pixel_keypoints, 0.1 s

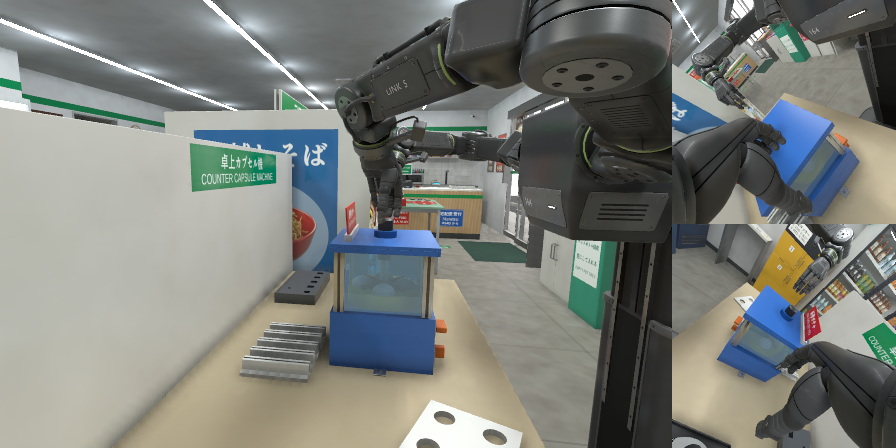R 154 -55 1008, -2 99 14, -41 12 -91, 70, tips 13 -2 104, 20 80 105, 5 80 105, -9 34 56, -18 33 50. L 91 -18 636, -1 99 15, -40 13 -91, 70, tips 13 2 105, 18 -81 105, 3 -80 105, -11 -81 102, -23 -81 89. Base. Camera 1142, 1 -99 -14

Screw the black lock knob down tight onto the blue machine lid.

R556403500559467496550471504t500500500i500500500m500500500r500500499l500500500 L554383392553507374551494409t500500500i500500500m500500500r500500500l500499500 B500500500
